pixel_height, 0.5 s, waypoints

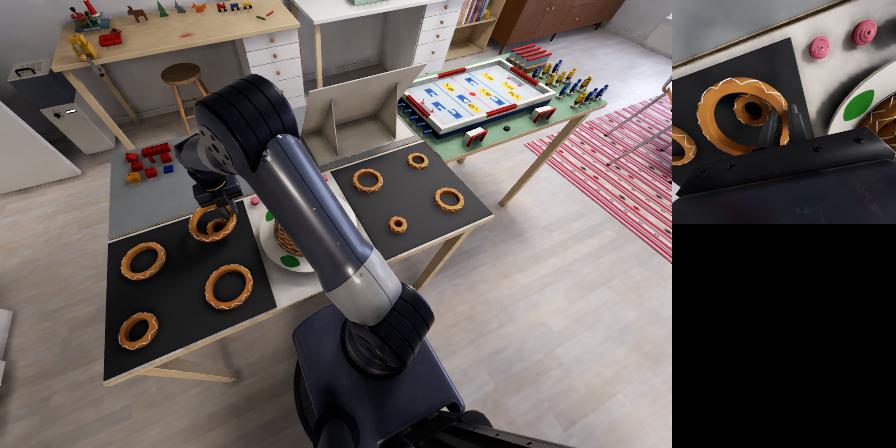R -312 627 449, 1 100 0, 92 -1 40, 13. Base. Camera 694, 0 84 54, 100 0 0

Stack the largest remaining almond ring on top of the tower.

R262190162499500500497 B500500500
